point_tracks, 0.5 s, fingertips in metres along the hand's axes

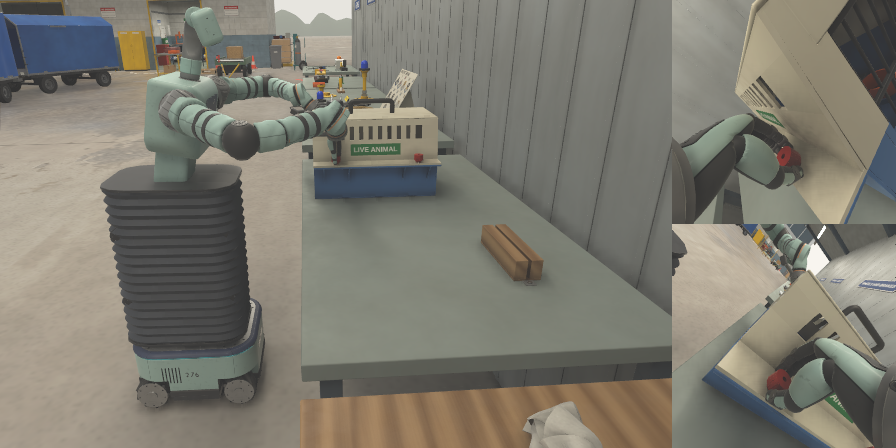R -2 -204 1495, 4 82 57, 10 -57 82, 22, tips 12 22 104, 18 56 105, 4 56 105. L -17 -327 1806, 23 93 29, -92 11 38, 22, tips 13 -21 104, 17 -55 106, 3 -55 105. Base. Camera 507, -2 -93 -37
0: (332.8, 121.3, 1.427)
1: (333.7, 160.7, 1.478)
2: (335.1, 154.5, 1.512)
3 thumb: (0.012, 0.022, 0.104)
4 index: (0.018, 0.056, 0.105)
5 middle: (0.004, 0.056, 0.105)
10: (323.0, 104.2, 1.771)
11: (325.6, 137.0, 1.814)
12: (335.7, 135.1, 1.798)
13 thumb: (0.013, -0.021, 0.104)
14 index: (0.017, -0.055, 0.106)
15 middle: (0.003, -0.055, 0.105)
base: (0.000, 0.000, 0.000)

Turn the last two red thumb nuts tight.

0: (326.2, 120.8, 1.440)
1: (330.5, 159.2, 1.491)
2: (337.1, 156.0, 1.504)
3 thumb: (0.014, 0.037, 0.100)
4 index: (0.017, 0.047, 0.103)
5 middle: (0.004, 0.051, 0.103)
10: (327.3, 103.5, 1.791)
11: (329.6, 136.2, 1.822)
12: (332.3, 135.8, 1.798)
13 thumb: (0.014, -0.035, 0.101)
14 index: (0.017, -0.043, 0.102)
15 middle: (0.004, -0.049, 0.104)
